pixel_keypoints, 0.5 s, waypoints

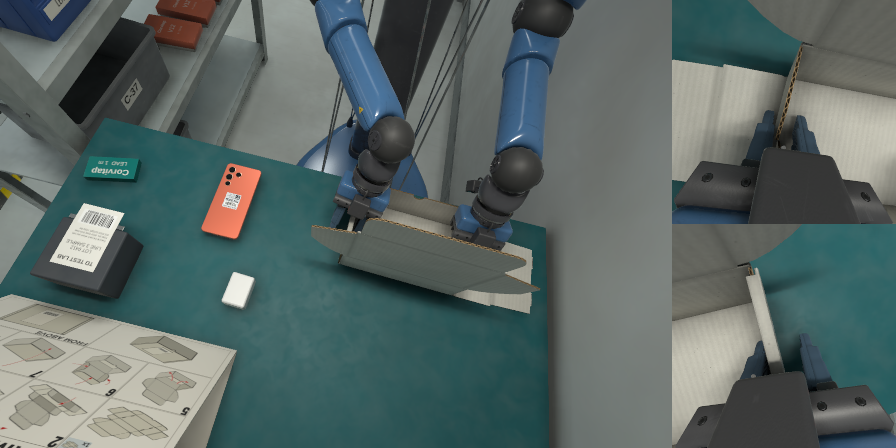R 18 10 720, -33 66 68, -92 -38 -7, 39. L 250 79 712, -21 75 63, -96 -28 1, 26. Base. Camera 687, 10 -38 -92

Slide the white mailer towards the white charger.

R526439501523513496500503503 L648491500605551500635563500 B500500500
